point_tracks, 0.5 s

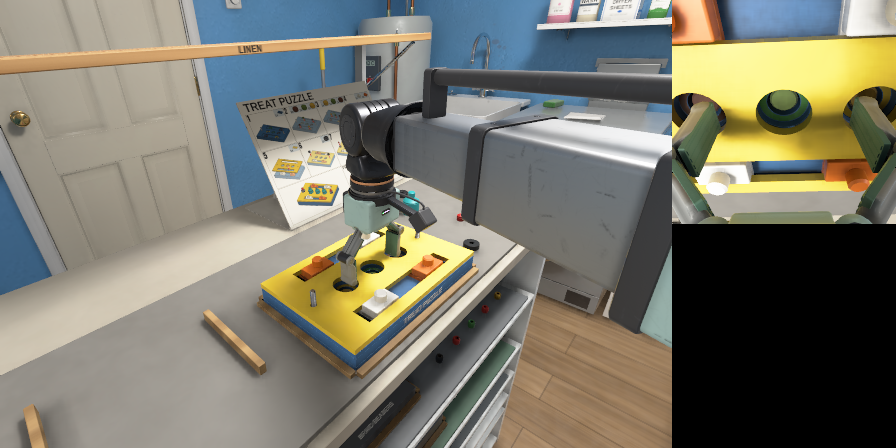R 59 71 596, 5 89 46, -71 36 -61, 96. Camera 387, -4 -89 -46
0: (371.0, 199.6, 0.541)
1: (392.8, 252.4, 0.632)
2: (346.6, 282.8, 0.561)

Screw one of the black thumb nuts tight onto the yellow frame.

0: (374.8, 176.2, 0.527)
1: (392.4, 234.4, 0.616)
2: (354.7, 261.6, 0.549)
